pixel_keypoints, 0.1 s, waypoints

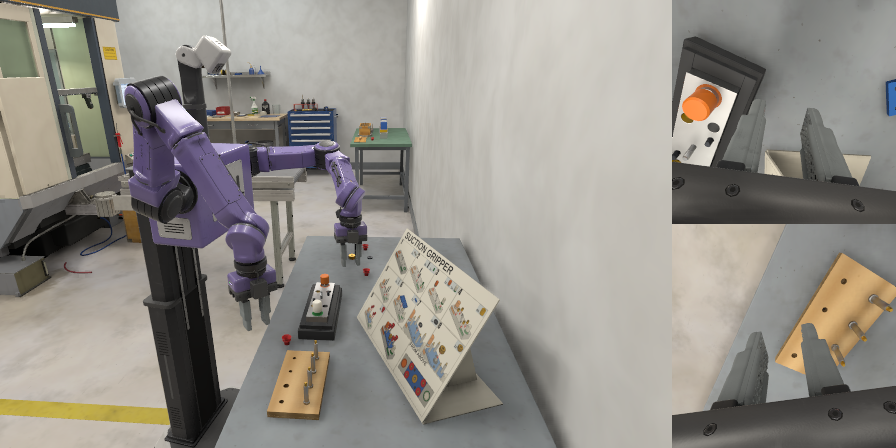R -179 217 971, 2 94 34, 84 -20 50, 32. L 46 116 1351, 1 94 33, 99 -7 15, 34. Base. Camera 689, -2 -94 -34

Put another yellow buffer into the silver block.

R415570500409648500431637500 L532485562540535561524537562 B500500500
